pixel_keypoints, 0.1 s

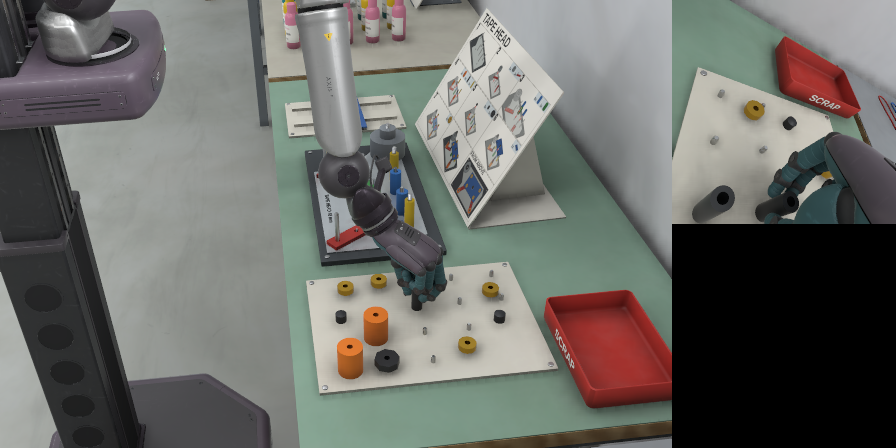R 130 106 1251, 3 82 57, 93 18 -32, 12, tips 15 33 124, 24 59 126, 7 60 125, -10 40 66, -22 39 60. Base. Camera 845, -3 -82 -57

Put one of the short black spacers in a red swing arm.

R581505500573595499585598502t501511496i499497498m499497498r500500497l501500498 B500500500
